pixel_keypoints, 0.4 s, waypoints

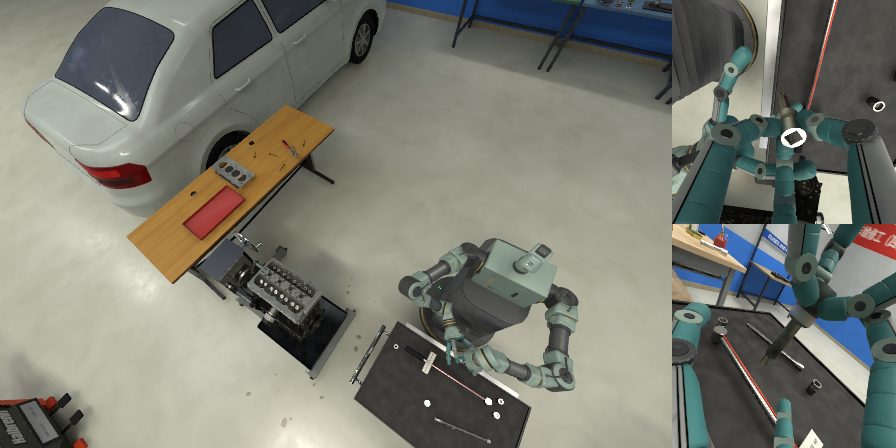R 592 640 1320, 14 86 -50, -99 17 1, 142, tips 0 -82 147, 71 40 147, -71 41 147. L 593 615 1262, 9 47 88, 6 88 -47, 14, tips 0 22 147, 7 -6 144, -12 -6 145. Base. Camera 2515, -9 -49 -87

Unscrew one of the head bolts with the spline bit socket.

R613654508639688509605697509t500499500i499500500m500500500 L652707466641720463639701470t500463475i478521479m526528473 B500500500
